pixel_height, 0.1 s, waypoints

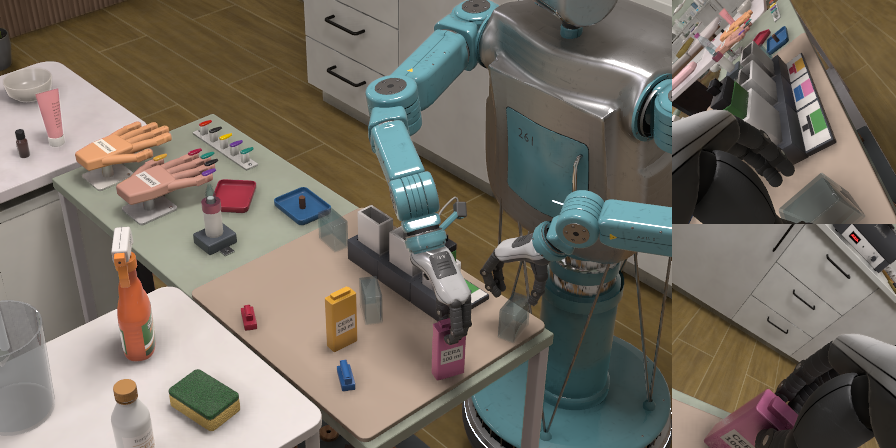R 146 1172 1377, 0 100 0, 38 0 -92, 18, tips 16 30 124, 21 64 125, 4 64 125. L 267 1183 1478, 1 100 0, 84 -1 -55, 46, tips 15 -16 124, 21 -77 125, 4 -77 126. Base. Camera 1279, -2 57 82, 100 3 0

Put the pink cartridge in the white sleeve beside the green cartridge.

R449321118501500500485t502522492i500485495m500492497 L515291097501501501499t500500500i500500500m500501500 B500500500
